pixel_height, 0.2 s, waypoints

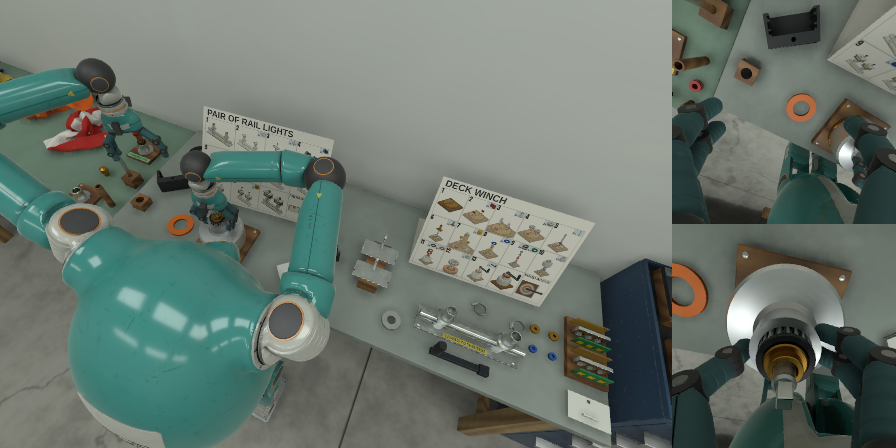R -270 828 545, 0 100 2, 99 1 -12, 51, tips 0 -35 145, 12 34 146, -12 33 146. L -486 712 684, 1 100 1, 100 -1 10, 109, tips 0 64 146, 12 -62 147, -12 -62 147. Base. Camera 954, 7 83 56, 100 -9 0

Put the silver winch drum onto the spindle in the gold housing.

R216219134500500500505t500497500i500503500m500503500 L150150208500488497485t500494499i500510499m500511499 B500500500
